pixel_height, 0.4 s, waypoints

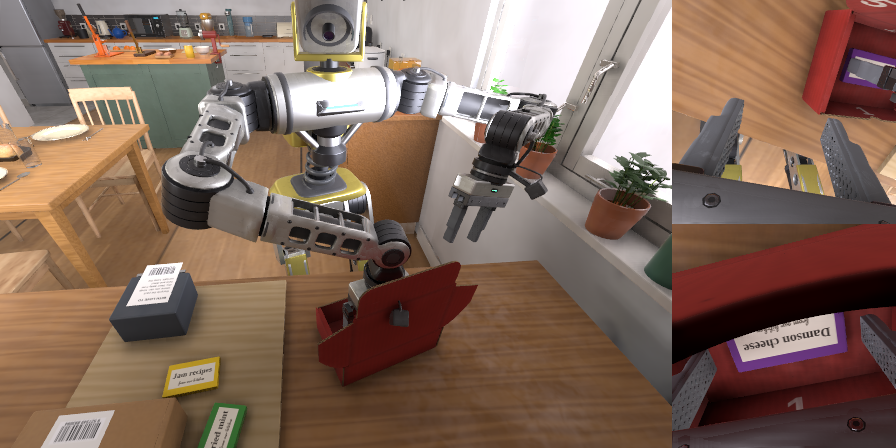R 85 515 366, 0 100 0, -92 0 -38, 110. L 258 378 481, -21 96 -20, -89 -27 -37, 60. Base. Camera 564, 0 59 81, 100 -1 0

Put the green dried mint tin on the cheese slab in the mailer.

R357310107501507500494 B500500500
